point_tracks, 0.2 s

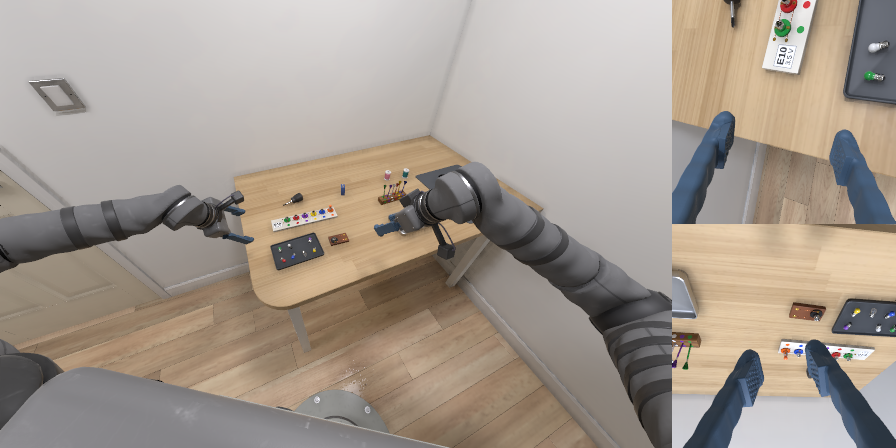R 137 2 592, -28 21 94, -80 49 -35, 39. L -301 7 726, 17 17 97, 37 90 -22, 85. Camera 1427, 0 -69 -73
0: (414.9, 212.6, 0.480)
1: (394.6, 218.6, 0.603)
2: (378.7, 229.5, 0.582)
10: (217.1, 218.2, 0.610)
11: (246.7, 240.1, 0.715)
12: (237.8, 210.7, 0.738)

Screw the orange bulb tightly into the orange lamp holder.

done
